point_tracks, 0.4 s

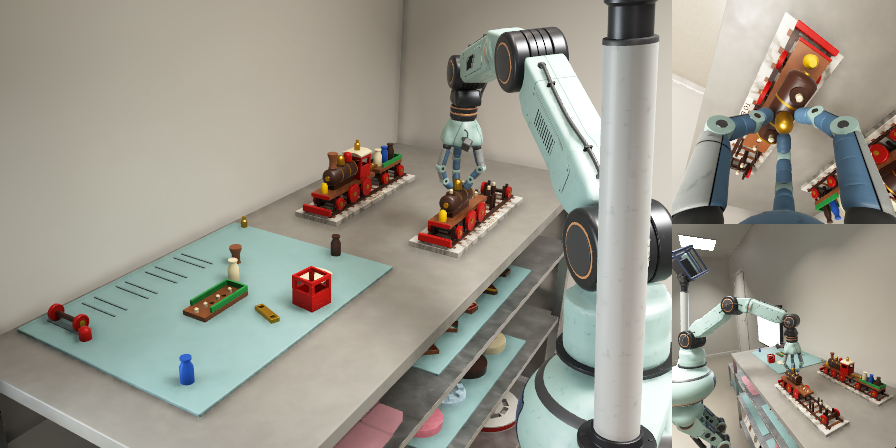R 280 -98 1649, -1 92 39, -84 -22 49, 29, tips 0 -23 147, 19 11 147, -19 11 147. Base. Camera 683, 1 -92 -39
0: (461.1, 129.9, 1.602)
1: (466.7, 182.6, 1.637)
2: (446.9, 178.5, 1.661)
3: (0.000, -0.023, 0.147)
4: (0.019, 0.011, 0.147)
5: (-0.019, 0.011, 0.147)
base: (0.000, 0.000, 0.000)

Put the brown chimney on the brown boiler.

0: (453.7, 115.3, 1.582)
1: (461.2, 169.5, 1.614)
2: (438.0, 164.6, 1.644)
3: (0.000, -0.028, 0.147)
4: (0.023, 0.013, 0.147)
5: (-0.023, 0.014, 0.147)
